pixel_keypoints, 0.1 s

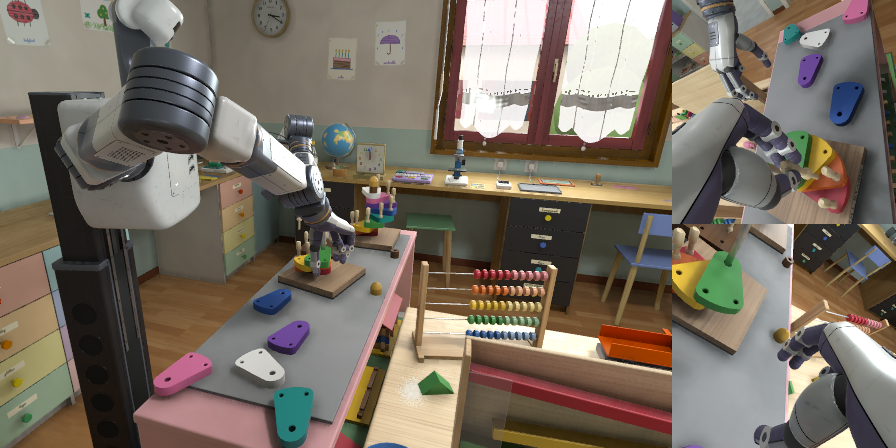R -17 86 916, 0 95 32, 57 -26 78, 69, tips 15 5 124, 24 89 125, 6 89 126, -10 40 66, -22 39 60. L -100 -53 1120, -1 96 30, -21 -29 93, 4, tips 15 -36 124, 24 -54 125, 7 -57 125, -10 -41 57, -21 -41 52. Base. Camera 1322, 1 -95 -32

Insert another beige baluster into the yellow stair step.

R491485475482577472501553482t500500500i500500500m500500500r500500500l500500500 L460411481461477478462479485t501490497i499505498m500505498r499499500l501500500 B500500500
